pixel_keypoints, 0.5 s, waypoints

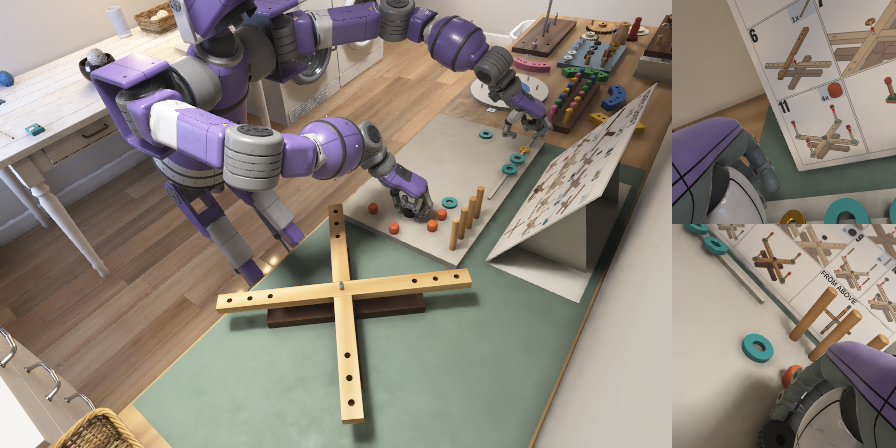R 179 -35 1014, 11 71 70, 95 14 -28, 26, tips 15 27 124, 24 68 125, 6 68 125, -10 40 60. L 498 -225 1114, 10 72 69, -98 -6 20, 23, tips 16 -21 106, 17 -73 107, 6 -44 74, -10 -40 66. Base. Camera 736, -10 -71 -70

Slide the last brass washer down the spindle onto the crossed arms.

R573417500566475498579478501t501515496i499492498m500492497r500502496 L698307514680368513697368515t500500500i500499500m500500501r500500500 B500500500
